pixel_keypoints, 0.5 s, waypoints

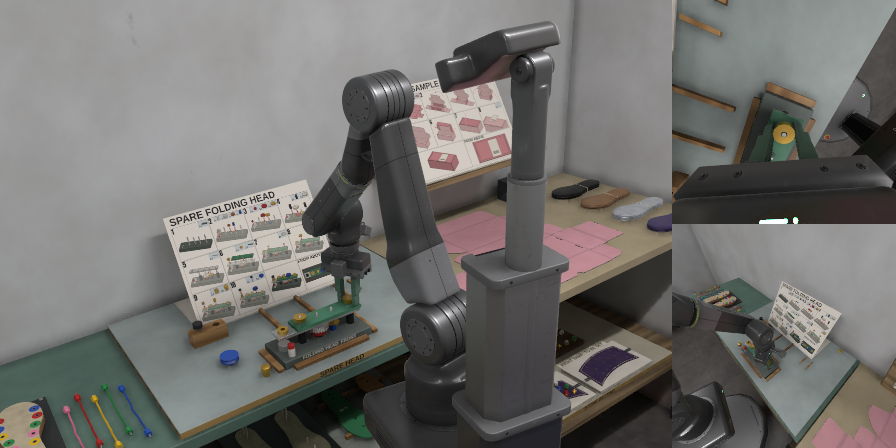R 30 177 1600, 7 92 40, 86 14 -48, 29. Base. Camera 1699, -7 -92 -39

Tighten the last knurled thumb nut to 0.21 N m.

R508542500509608497514611503 B500500500
